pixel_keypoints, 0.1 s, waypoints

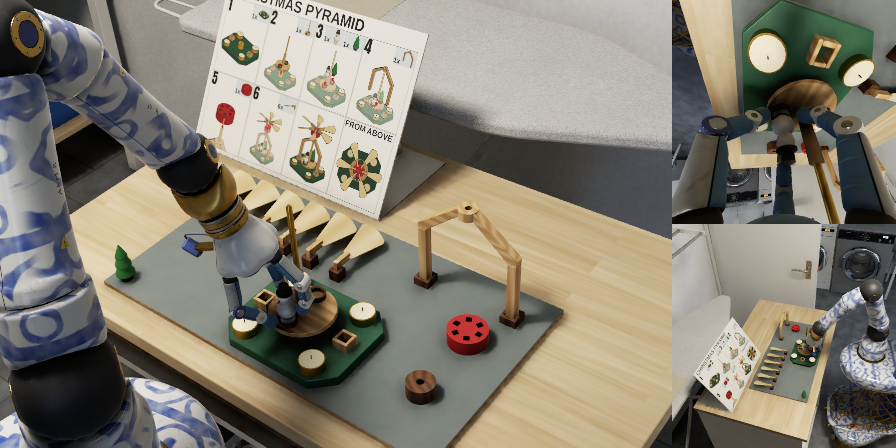R -68 109 1296, 44 73 52, 75 -62 24, 36, tips 0 -26 146, 22 13 146, -22 13 146. Base. Camera 959, -8 -78 -61

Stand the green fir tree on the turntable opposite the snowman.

R405525500432642499465599500t500497500i503501500m497502500 B500500500
